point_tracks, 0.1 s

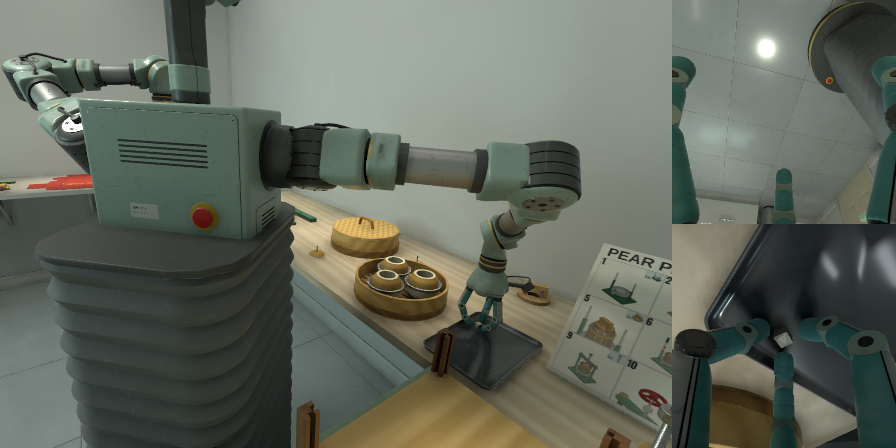R 366 248 825, -5 95 30, -69 18 -70, 28, tips 0 -22 146, 19 11 147, -19 11 146. L -502 -195 978, -5 95 30, 99 9 -12, 142, tips 0 82 147, 71 -41 147, -71 -41 147. Base. Camera 490, 5 -95 -30
0: (487.9, 278.1, 0.789)
1: (482.1, 316.9, 0.842)
2: (474.9, 324.3, 0.809)
3: (0.000, -0.022, 0.146)
4: (0.019, 0.011, 0.147)
5: (-0.019, 0.011, 0.146)
10: (164.4, 116.7, 0.942)
11: (193.7, 160.4, 0.968)
12: (144.0, 156.6, 0.988)
13: (0.000, 0.082, 0.147)
14: (0.071, -0.041, 0.147)
15: (-0.071, -0.041, 0.147)
base: (0.000, 0.000, 0.000)

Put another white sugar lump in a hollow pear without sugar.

0: (487.8, 279.0, 0.790)
1: (482.0, 317.7, 0.843)
2: (474.9, 325.1, 0.809)
10: (164.3, 116.7, 0.942)
11: (193.7, 160.4, 0.968)
12: (143.9, 156.6, 0.988)
